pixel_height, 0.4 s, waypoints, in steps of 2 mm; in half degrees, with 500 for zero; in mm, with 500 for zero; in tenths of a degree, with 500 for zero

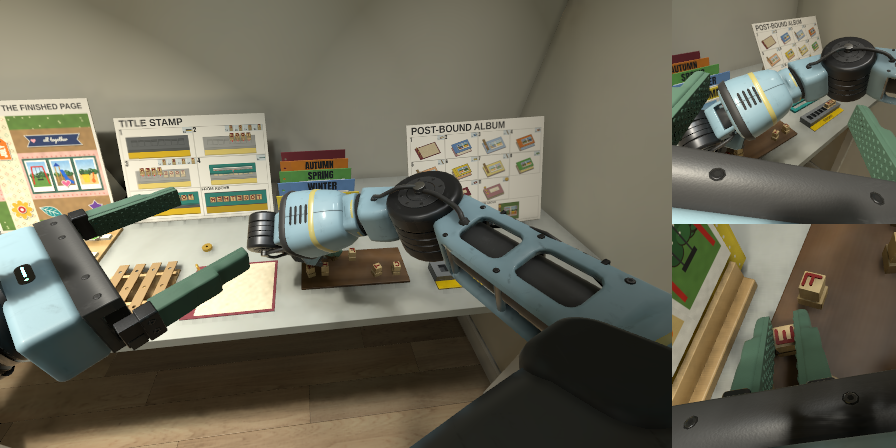R -5 488 488, 63 64 43, 57 -1 -82, 16. L -130 166 193, 65 7 76, 75 9 -65, 110. Base. Camera 1327, 0 64 77, 100 0 0

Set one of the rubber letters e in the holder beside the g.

R333245426500500500492 B500500500
